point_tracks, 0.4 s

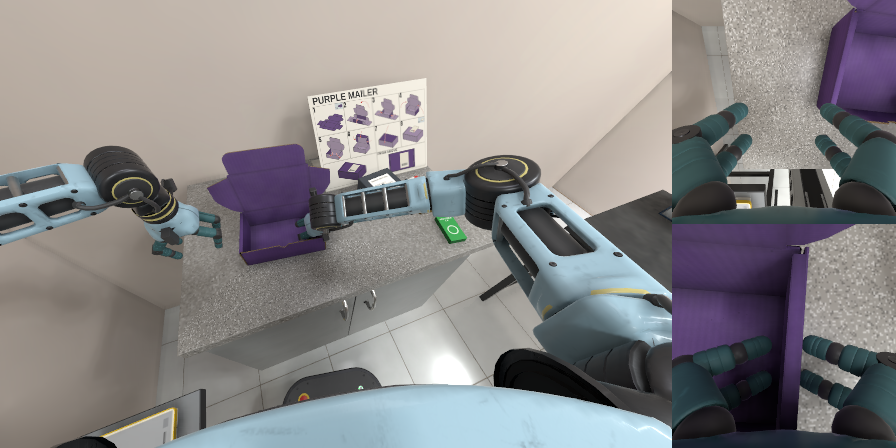R -54 10 692, -14 16 98, 95 -26 18, 24, tips 19 -18 109, 19 22 109, -19 20 108, -19 -19 107. L -314 43 511, -5 50 87, 94 -26 20, 68, tips 19 42 127, 19 -42 127, -19 -42 127, -19 42 127. Base. Camera 566, 0 -61 -79
0: (320.4, 219.7, 0.575)
1: (310.6, 228.2, 0.689)
2: (324.3, 224.5, 0.696)
3: (0.019, -0.018, 0.109)
4: (0.019, 0.022, 0.109)
5: (-0.019, 0.020, 0.108)
6: (-0.019, -0.019, 0.107)
10: (165.4, 213.8, 0.407)
11: (217.6, 236.6, 0.520)
12: (176.3, 247.4, 0.502)
13: (0.019, 0.042, 0.127)
14: (0.019, -0.042, 0.127)
15: (-0.019, -0.042, 0.127)
16: (-0.019, 0.042, 0.127)
base: (0.000, 0.000, 0.000)

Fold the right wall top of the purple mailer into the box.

0: (320.4, 218.2, 0.568)
1: (309.6, 227.6, 0.681)
2: (325.6, 223.4, 0.690)
3: (0.019, -0.023, 0.109)
4: (0.019, 0.023, 0.109)
5: (-0.019, 0.023, 0.109)
6: (-0.019, -0.023, 0.109)
10: (165.4, 213.8, 0.407)
11: (217.7, 236.6, 0.520)
12: (176.2, 247.4, 0.502)
15: (-0.019, -0.043, 0.127)
16: (-0.019, 0.041, 0.128)
